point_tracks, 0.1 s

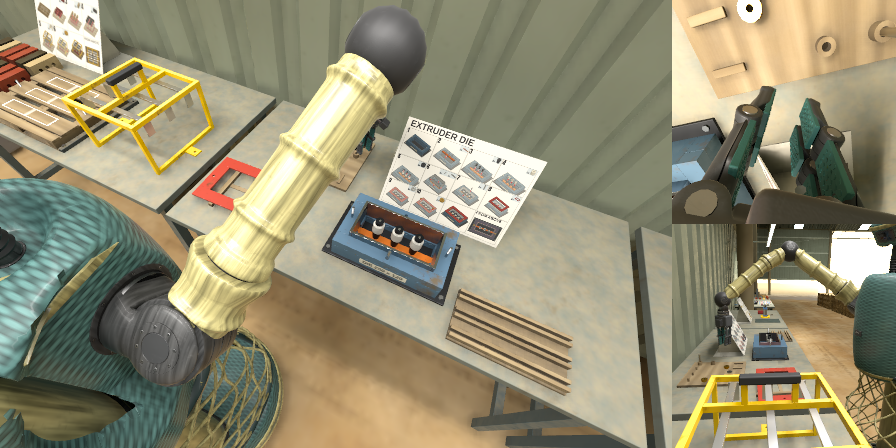R 91 -278 1085, -5 58 82, 84 -42 35, 27. Base. Camera 863, 5 -57 -82
0: (365.4, 114.3, 0.987)
1: (355.5, 146.0, 1.077)
2: (366.4, 141.6, 1.093)
base: (0.000, 0.000, 0.000)

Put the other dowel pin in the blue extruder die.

0: (365.1, 105.9, 1.025)
1: (355.6, 137.6, 1.114)
2: (366.1, 132.5, 1.133)
